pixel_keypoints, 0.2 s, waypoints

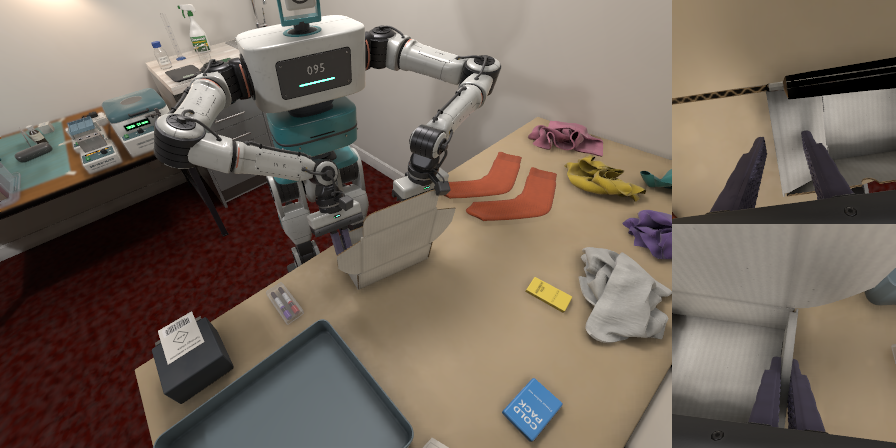R 33 112 795, 25 90 35, -91 35 -24, 9. L 212 6 822, 6 71 71, -91 34 -25, 45. Base. Camera 676, -8 -70 -71

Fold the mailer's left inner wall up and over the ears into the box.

R500502503514561504508565507 L577465522562520520584506521 B500500500
